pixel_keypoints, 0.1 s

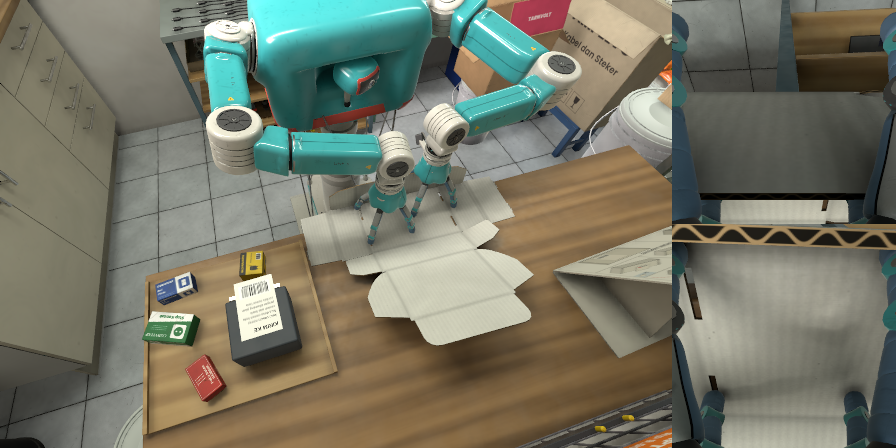R 117 -16 800, 4 53 85, 88 39 -28, 126, tips 0 -72 123, 72 0 124, 0 73 123, -72 0 123. L 230 -80 839, 4 55 84, 52 -73 45, 126, tips 0 72 123, 72 0 124, 0 -74 123, -74 0 122. Base. Camera 1488, -4 -53 -85

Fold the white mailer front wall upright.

R550445511521475507572506511t500504501i506500497m500499500r501500500 L598409509599427508576486513t500499500i501500499m500501501r503500501 B500500500
